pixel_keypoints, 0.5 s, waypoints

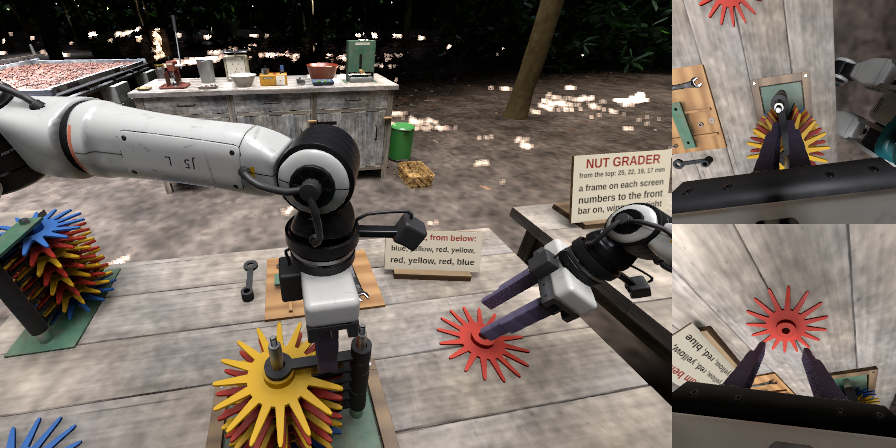R 285 170 573, -46 62 64, -39 50 -77, 66. L -13 170 402, 0 83 55, 17 54 -82, 13. Base. Camera 530, 0 -83 -55

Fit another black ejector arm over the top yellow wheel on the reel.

R700619550647636541645688547 L487594500491707507487680493 B500500500
